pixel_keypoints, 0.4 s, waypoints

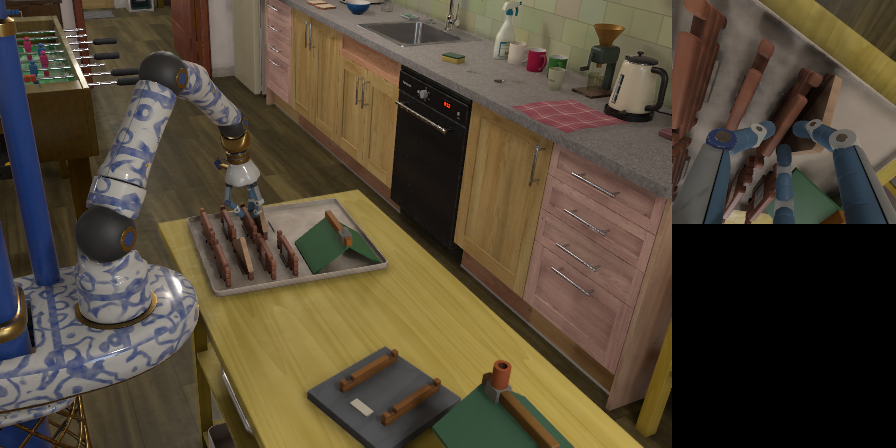R -233 -36 1805, 9 86 51, 93 -25 25, 24, tips 0 -20 147, 17 10 146, -17 10 147. Base. Camera 900, 4 -88 -47

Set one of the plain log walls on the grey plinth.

R406425504403488503422481504t500500500i500500500m500500500 B500500500
